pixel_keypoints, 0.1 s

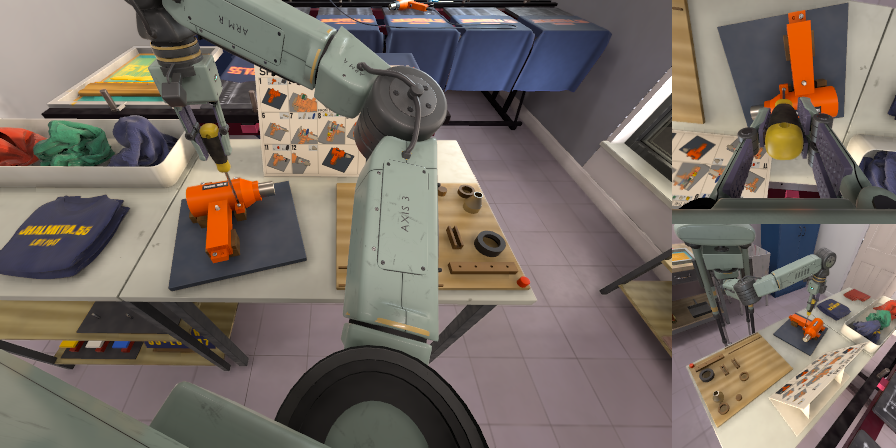R -236 -152 510, 0 66 75, -99 8 -7, 30. Base. Head 20 50. Camera 535, 0 -64 -77

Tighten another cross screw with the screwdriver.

R353284502390379508368386495 B500500500
